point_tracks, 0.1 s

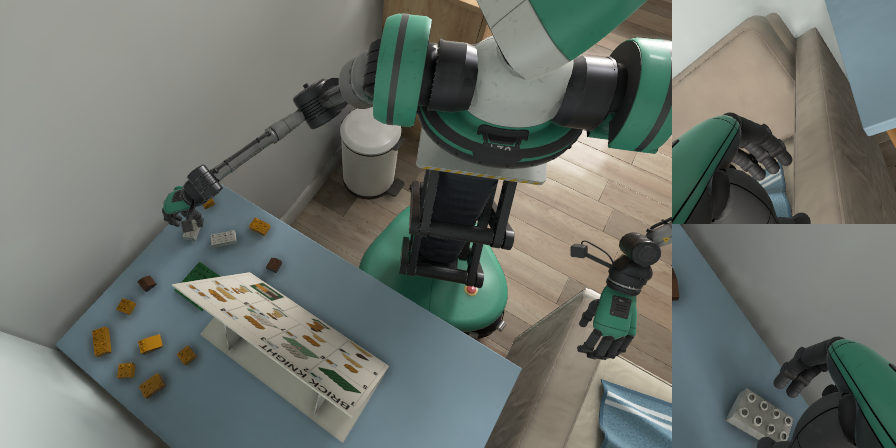R -392 -5 1164, 4 46 89, -98 -14 11, 45, tips 15 16 124, 23 77 125, 6 77 125, -10 41 66, -22 39 60. L 534 239 943, -2 59 81, 29 -77 57, 46, tips 15 -17 124, 21 -77 125, 4 -78 125, -12 -78 122, -27 -80 109. Base. Camera 1782, -4 -46 -89
0: (170.5, 198.1, 1.058)
1: (198.9, 222.7, 1.161)
2: (175.5, 219.4, 1.168)
3: (0.015, 0.016, 0.124)
4: (0.023, 0.077, 0.125)
5: (0.006, 0.077, 0.125)
6: (-0.010, 0.041, 0.066)
7: (-0.022, 0.039, 0.060)
10: (613.3, 310.3, 0.846)
11: (583.0, 320.7, 0.961)
12: (584.1, 348.6, 0.924)
13: (0.015, -0.017, 0.124)
14: (0.021, -0.077, 0.125)
15: (0.004, -0.078, 0.125)
16: (-0.012, -0.078, 0.122)
17: (-0.027, -0.080, 0.109)
base: (0.000, 0.000, 0.000)

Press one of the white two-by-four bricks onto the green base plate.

0: (174.2, 202.8, 1.080)
1: (197.9, 226.0, 1.184)
2: (182.4, 223.8, 1.189)
3: (0.015, 0.029, 0.124)
4: (0.023, 0.065, 0.125)
5: (0.006, 0.065, 0.125)
7: (-0.021, 0.039, 0.060)
10: (613.2, 310.2, 0.846)
11: (582.9, 320.6, 0.961)
12: (584.0, 348.6, 0.924)
13: (0.015, -0.016, 0.124)
14: (0.021, -0.078, 0.125)
